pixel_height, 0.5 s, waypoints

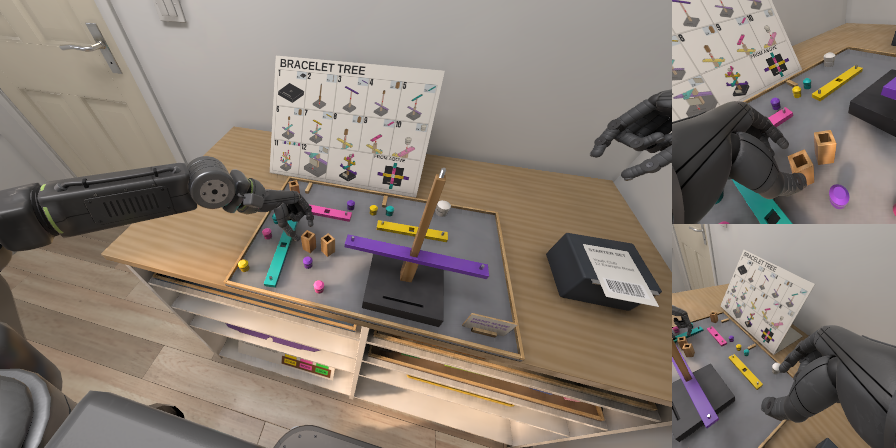R 345 196 286, -49 87 -9, -18 0 98, 20, tips 13 16 105, 13 62 105, 5 36 62, -9 34 56, -18 33 50. L -69 430 379, 42 87 -27, -55 0 -84, 20, tips 13 -16 105, 13 -62 105, 5 -37 63, -9 -34 56, -18 -33 50. Base. Camera 495, 0 74 67, 100 0 0

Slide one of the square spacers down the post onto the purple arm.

R616158299t500500500i500501500m500500499r500501499l500500500 L306236045500501500499t500500500i500501500m500500500r500500500l501500499 B500500500
